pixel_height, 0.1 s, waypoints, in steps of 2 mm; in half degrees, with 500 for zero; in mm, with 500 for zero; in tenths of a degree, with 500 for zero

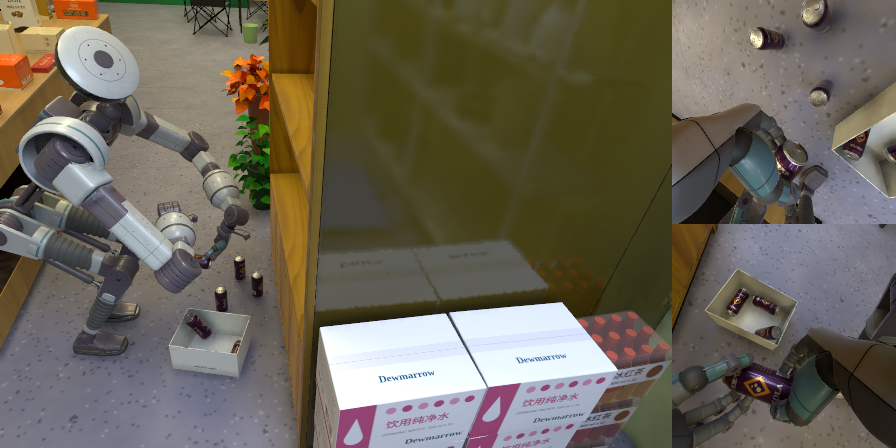R -566 1306 1585, 16 84 52, -14 54 -83, 48, tips 21 21 153, 29 89 154, 5 91 154. L -492 1330 1603, -61 45 -65, 17 -73 -66, 72, tips 21 -12 153, 30 -104 155, 6 -104 155. Base. Camera 1657, 4 56 83, 100 -7 0

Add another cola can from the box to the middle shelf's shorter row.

R186256176500500500486t502528494i500482495m500491497 L203260163500500500501t500500500i500500500m500500500 B500500500
